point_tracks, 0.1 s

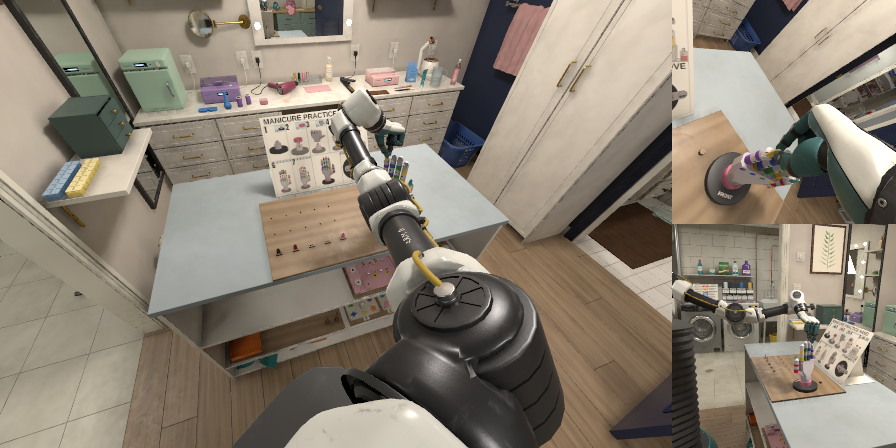R 172 -234 829, 20 69 69, 74 -57 35, 0, tips 16 42 124, 17 54 125, 7 45 63, -11 43 56, -22 42 50. Base. Head -48 46. Camera 678, 1 -69 -73
0: (384.9, 116.3, 0.746)
1: (385.2, 153.6, 0.825)
2: (389.3, 150.8, 0.832)
3: (0.016, 0.042, 0.124)
4: (0.017, 0.054, 0.125)
5: (0.007, 0.045, 0.063)
6: (-0.011, 0.043, 0.056)
7: (-0.022, 0.042, 0.050)
base: (0.000, 0.000, 0.000)
head: (-0.836, 0.799)

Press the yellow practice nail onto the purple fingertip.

0: (384.1, 118.4, 0.749)
1: (384.5, 155.4, 0.829)
2: (388.5, 152.6, 0.836)
3: (0.018, 0.051, 0.121)
4: (0.018, 0.043, 0.121)
5: (0.007, 0.044, 0.063)
6: (-0.010, 0.043, 0.056)
head: (-0.833, 0.799)
